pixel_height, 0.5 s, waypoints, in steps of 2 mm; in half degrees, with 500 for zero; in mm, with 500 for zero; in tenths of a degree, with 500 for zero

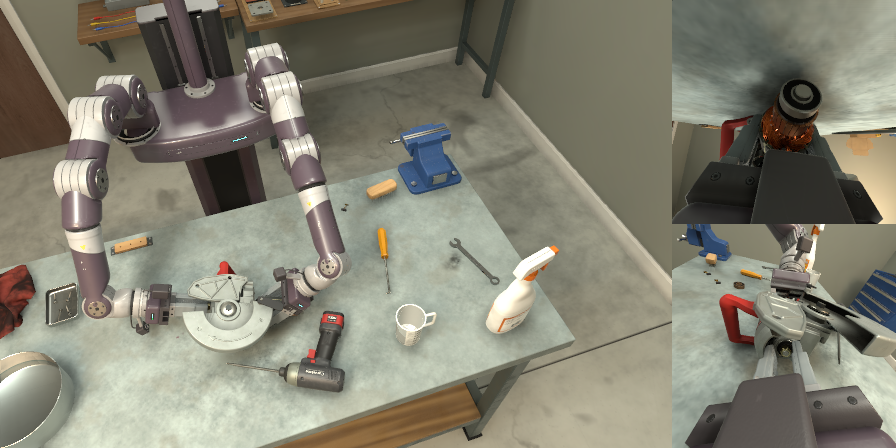R -353 1024 573, 94 32 11, 24 -39 -89, 24. L -205 1072 586, -76 62 -17, 13 -11 -99, 62. Base. Camera 2007, -3 78 62, 100 3 0

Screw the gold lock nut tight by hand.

R201305492385461485500 L266309467500500500490 B500500500
